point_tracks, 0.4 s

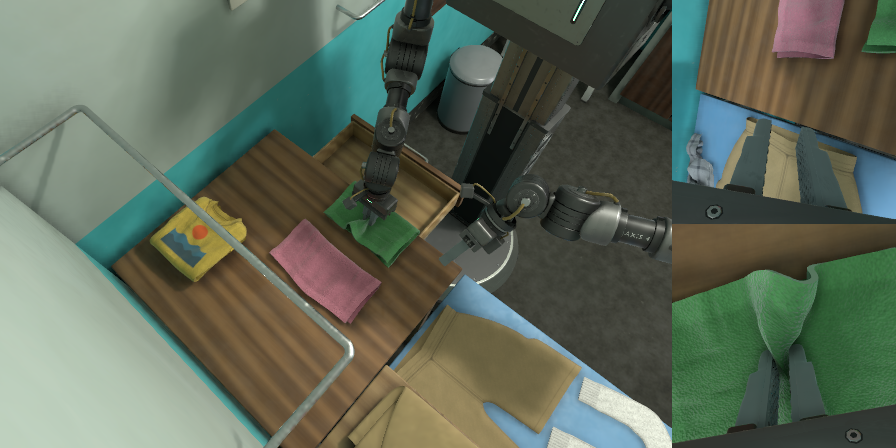R 91 -14 1237, -8 55 83, -74 -59 32, 10. L 241 71 974, -59 60 54, 53 -21 82, 22. Base. Camera 1882, -2 -46 -89
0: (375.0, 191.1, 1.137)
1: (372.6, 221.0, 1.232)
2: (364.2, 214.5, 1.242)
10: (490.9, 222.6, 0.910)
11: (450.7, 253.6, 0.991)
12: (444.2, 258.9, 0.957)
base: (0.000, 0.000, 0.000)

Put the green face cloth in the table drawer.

0: (375.6, 186.5, 1.116)
1: (372.7, 216.6, 1.212)
2: (365.4, 211.0, 1.220)
10: (491.0, 222.5, 0.910)
11: (450.7, 253.5, 0.991)
12: (444.3, 258.8, 0.957)
